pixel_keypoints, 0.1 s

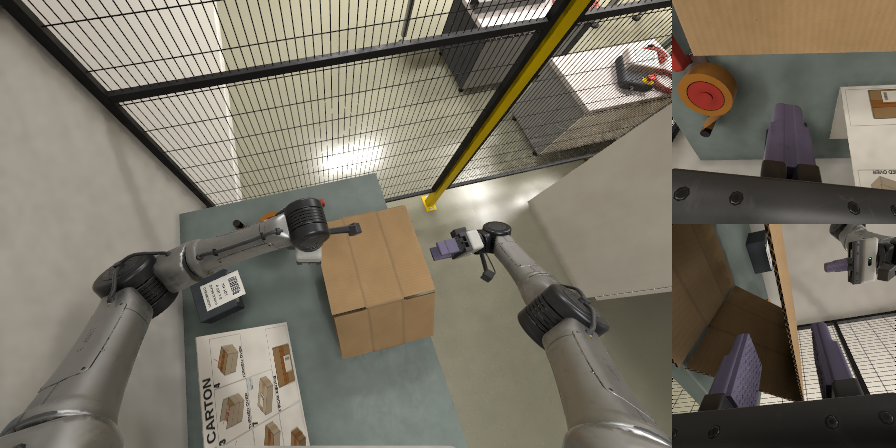R 291 76 783, -97 22 -9, 0 -36 -93, 45. L -62 64 671, -5 38 92, 3 93 -38, 0. Base. Head 0 69. Camera 1758, 0 -36 -93

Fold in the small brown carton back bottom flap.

R641525500597543500605534500 L471512500473544500473532500 B500500500
